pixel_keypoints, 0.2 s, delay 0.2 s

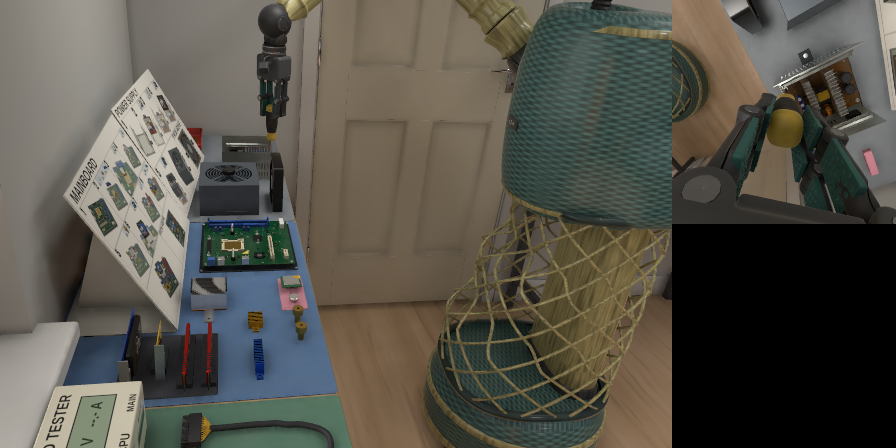R -174 -316 1559, -7 89 44, -84 -29 46, 28. Base. Camera 638, 7 -89 -45

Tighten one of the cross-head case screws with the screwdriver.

R436265499436333501436330499 B500500500
